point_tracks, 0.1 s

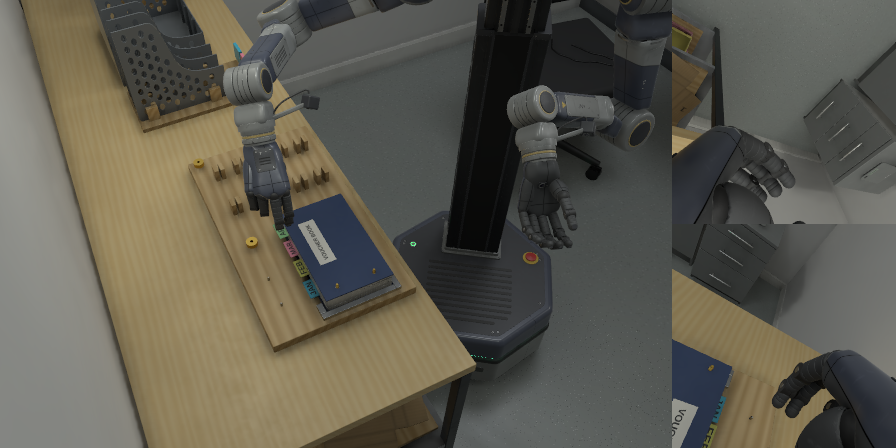R -102 -23 1185, 3 66 75, 23 73 -65, 35, tips 15 22 124, 23 72 125, 6 71 125, -10 40 67, -21 39 60. L 401 15 1115, 16 73 -67, 3 -68 -73, 30, tips 15 -24 124, 21 -69 126, 4 -69 125, -13 -70 122, -28 -72 109. Base. Camera 1843, -3 -66 -75
0: (272.7, 162.8, 1.095)
1: (277.1, 200.0, 1.203)
2: (282.4, 221.2, 1.168)
3: (0.015, 0.022, 0.124)
4: (0.023, 0.072, 0.125)
5: (0.006, 0.071, 0.125)
6: (-0.010, 0.040, 0.067)
7: (-0.021, 0.039, 0.060)
10: (540.4, 184.1, 1.195)
11: (570.8, 222.0, 1.097)
12: (562.4, 241.3, 1.133)
13: (0.015, -0.024, 0.124)
14: (0.021, -0.069, 0.126)
15: (0.004, -0.069, 0.125)
16: (-0.013, -0.070, 0.122)
17: (-0.028, -0.072, 0.109)
base: (0.000, 0.000, 0.000)

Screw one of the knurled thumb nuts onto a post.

0: (270.5, 163.4, 1.102)
1: (274.7, 200.3, 1.209)
2: (280.9, 221.3, 1.174)
4: (0.024, 0.071, 0.125)
7: (-0.021, 0.039, 0.059)
10: (540.4, 184.2, 1.195)
11: (570.8, 222.1, 1.097)
12: (562.3, 241.4, 1.133)
16: (-0.012, -0.070, 0.122)
